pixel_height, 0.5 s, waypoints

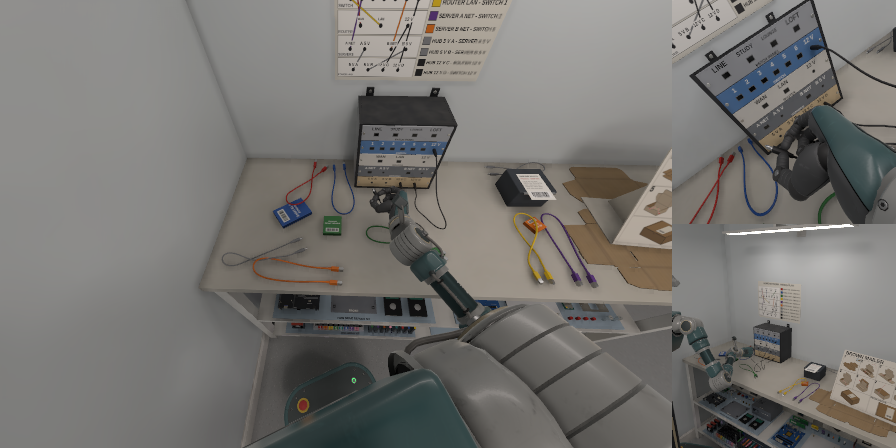R 116 525 473, -62 41 67, 72 -3 69, 0, tips 18 36 106, 19 55 108, 7 45 63, -10 43 55, -22 42 51. Base. Camera 633, 0 82 58, 100 0 0

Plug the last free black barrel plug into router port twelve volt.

R387182142491544498500t503515491i502487491m500500500r500500500l500500500 B500500500
